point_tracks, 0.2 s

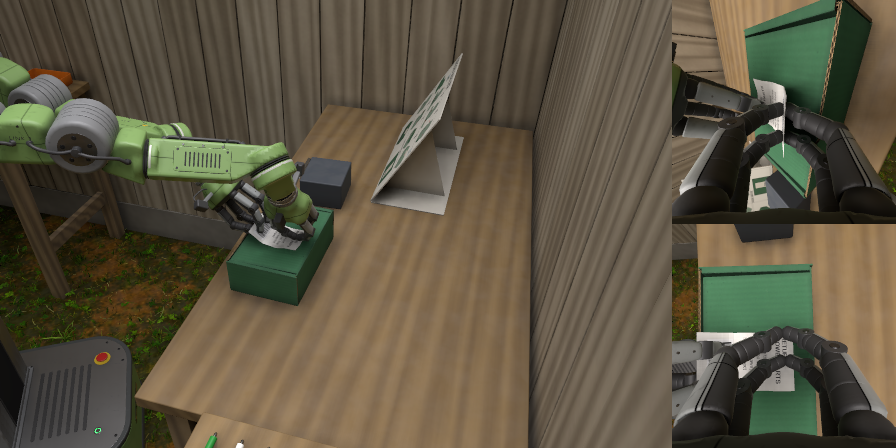R -80 10 1216, 14 44 89, 95 19 -25, 0, tips 19 -8 145, 18 5 146, -18 7 144, -18 -5 145. L -164 1 1225, 70 67 23, -64 46 62, 0, tips 18 5 146, 18 -6 146, -18 -6 146, -18 5 145. Base. Camera 1640, 0 -79 -61
0: (285.6, 201.1, 1.110)
1: (293.6, 226.7, 1.218)
2: (302.2, 228.4, 1.213)
3: (0.019, -0.008, 0.145)
4: (0.018, 0.005, 0.146)
5: (-0.018, 0.007, 0.144)
6: (-0.018, -0.005, 0.145)
10: (218.2, 185.7, 1.198)
11: (257.1, 225.7, 1.231)
12: (262.1, 221.5, 1.219)
13: (0.018, 0.005, 0.146)
14: (0.018, -0.006, 0.146)
15: (-0.018, -0.006, 0.146)
16: (-0.018, 0.005, 0.145)
base: (0.000, 0.000, 0.000)

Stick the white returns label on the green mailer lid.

0: (285.0, 206.3, 1.117)
1: (292.8, 231.1, 1.226)
2: (301.4, 232.9, 1.221)
3: (0.019, -0.006, 0.145)
4: (0.018, 0.001, 0.145)
5: (-0.018, 0.005, 0.144)
6: (-0.018, -0.001, 0.144)
10: (218.5, 185.1, 1.197)
11: (257.1, 225.2, 1.231)
12: (262.2, 221.1, 1.218)
13: (0.019, 0.005, 0.146)
15: (-0.018, -0.007, 0.146)
